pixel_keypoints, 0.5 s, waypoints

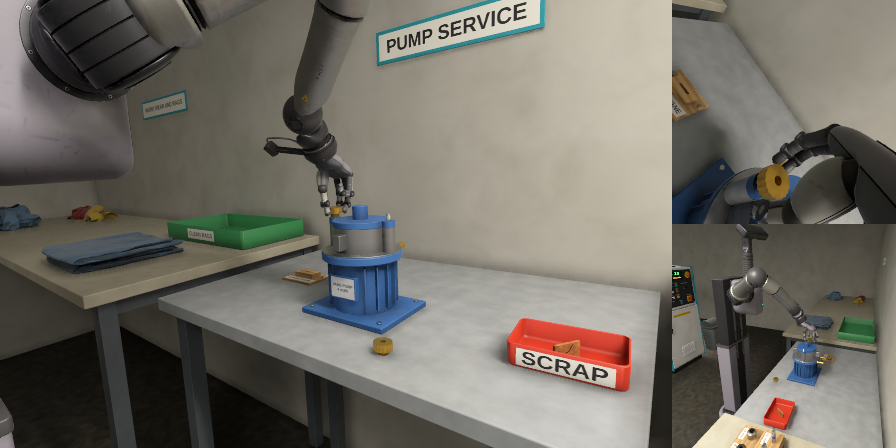R -3 -31 797, 5 99 14, 57 -15 81, 36, tips 12 15 105, 20 63 105, 5 64 106, -8 34 55. Base. Camera 292, -5 -99 -15

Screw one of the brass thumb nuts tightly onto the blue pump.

R493384498492478492502472508t500500500i500500500m500500500r500500499 B500500500
